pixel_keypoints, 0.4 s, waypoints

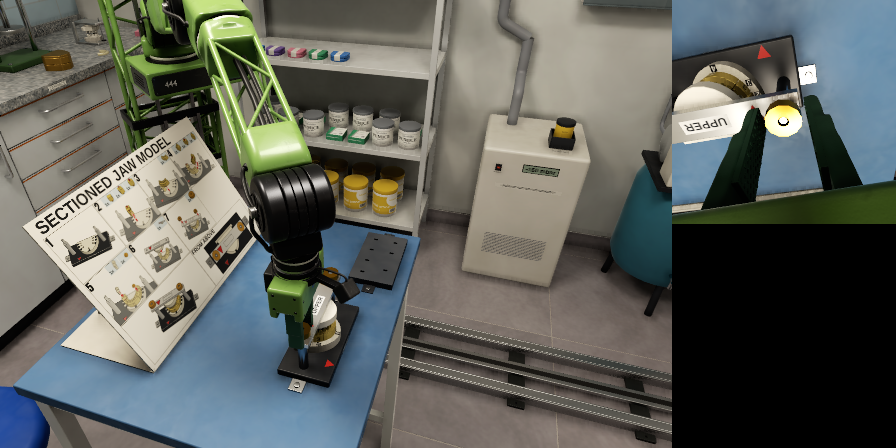R -53 172 743, 1 82 57, -25 55 -79, 35. Base. Camera 1513, -1 -82 -57

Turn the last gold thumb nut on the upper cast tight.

R461575501459647497470681504 B500500500
